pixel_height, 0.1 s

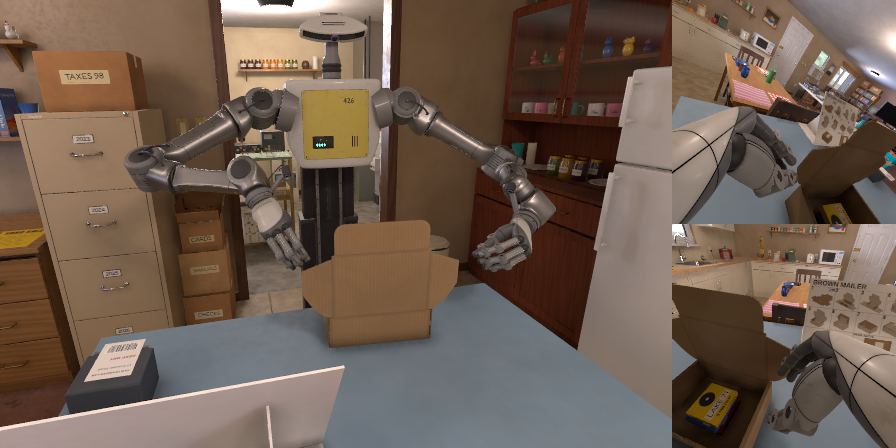R -86 340 832, 50 86 7, 13 0 -99, 47, tips 13 19 134, 25 81 135, 6 82 135, -11 82 131. L 330 353 835, -90 43 -11, -13 0 99, 3, tips 16 -37 134, 25 -57 136, 6 -56 135, -11 -59 131. Base. Camera 542, -1 31 95, 100 2 0

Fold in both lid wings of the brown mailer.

R293257197501501488493t500503500i500495500m500495500r500495500 L479259180500500500497t501495500i500502500m500501500r500503500 B500500500
